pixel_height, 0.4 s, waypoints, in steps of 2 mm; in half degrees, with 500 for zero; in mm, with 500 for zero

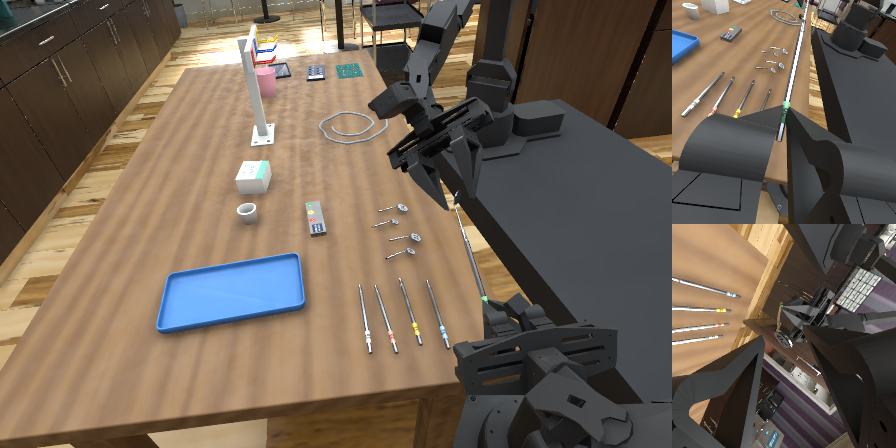R 136 319 422, 14 49 -86, 72 -65 -25, 37. L 155 391 288, -12 44 89, 99 -2 14, 5. Camera 1315, -5 64 76, 100 7 0

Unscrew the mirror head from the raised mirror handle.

R453196497513549414500 L489309462500500500496
